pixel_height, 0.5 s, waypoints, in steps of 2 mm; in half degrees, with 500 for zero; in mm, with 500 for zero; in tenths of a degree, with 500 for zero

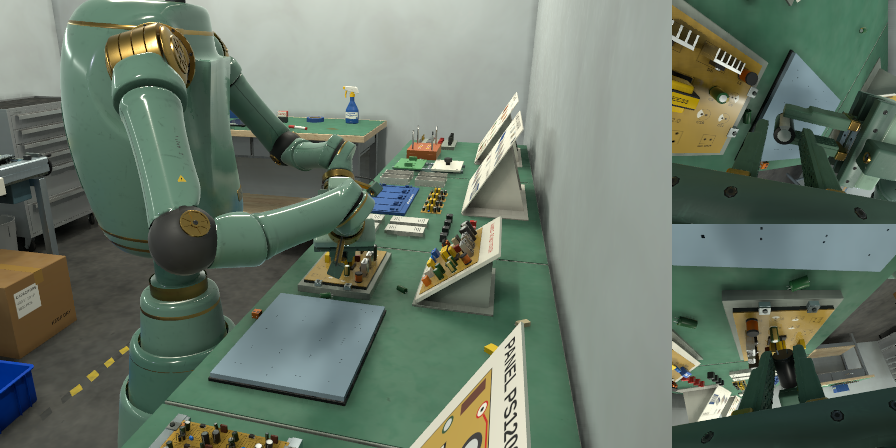R 10 411 1012, -3 71 71, -100 0 -5, 21. L 9 392 1042, 3 71 -71, 6 -71 -71, 34. Base. Camera 1306, 0 32 95, 100 0 0

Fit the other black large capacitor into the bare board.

R341254447500500500495 L340244453500500500500
